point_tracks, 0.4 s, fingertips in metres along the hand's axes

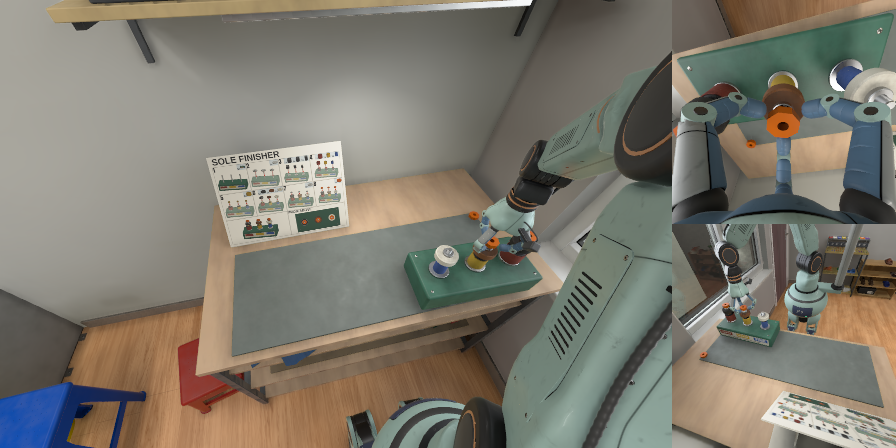R 394 53 668, 0 65 76, -87 -38 32, 43, tips 0 -30 133, 26 15 133, -26 14 133. Base. Camera 1534, 0 -65 -76
0: (512.1, 211.7, 0.577)
1: (501.0, 248.4, 0.658)
2: (475.0, 238.6, 0.678)
3 thumb: (0.000, -0.030, 0.133)
4 index: (0.026, 0.015, 0.133)
5 middle: (-0.026, 0.014, 0.133)
base: (0.000, 0.000, 0.000)

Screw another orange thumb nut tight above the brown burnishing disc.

0: (512.0, 211.0, 0.577)
1: (497.2, 239.3, 0.676)
2: (478.3, 246.6, 0.660)
3 thumb: (0.000, -0.029, 0.133)
4 index: (0.025, 0.014, 0.133)
5 middle: (-0.025, 0.014, 0.133)
